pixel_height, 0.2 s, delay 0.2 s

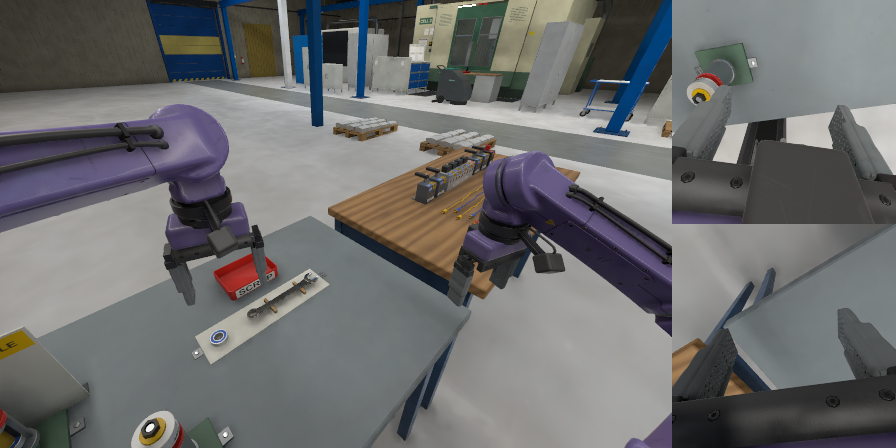R 261 365 355, 0 100 0, -92 0 -39, 94. L -168 300 302, 0 100 0, 92 0 39, 94. Base. Head -23 32. Camera 608, 0 54 84, 100 0 0

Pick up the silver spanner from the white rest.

R477287243500500500500 L226282308500500500500 B500500626
